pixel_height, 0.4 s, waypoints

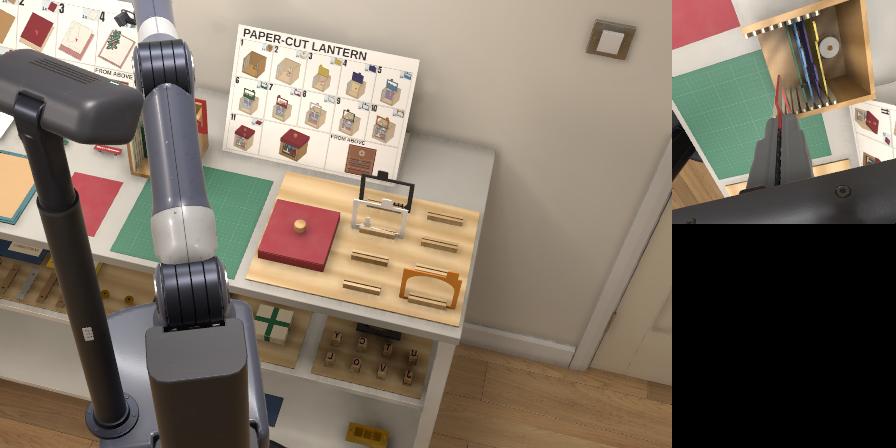R -300 1321 1520, 0 100 -3, 24 3 97, 1. Base. Camera 1583, 4 75 66, 100 -5 0

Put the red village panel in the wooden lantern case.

R137079256500500500499 B500500500
